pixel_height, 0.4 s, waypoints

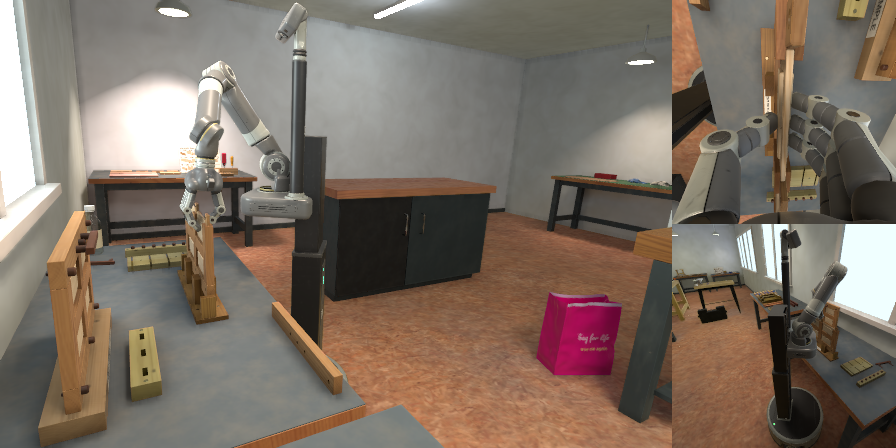R -413 292 1214, -7 100 -5, -88 -8 -46, 10, tips 0 -18 176, 30 15 178, 0 15 178, -30 15 178. Base. Camera 567, 1 22 97, 100 -5 0

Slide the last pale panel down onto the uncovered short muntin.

R200214301500500500504t500499500i500501499m500502499r500501499 B500500500
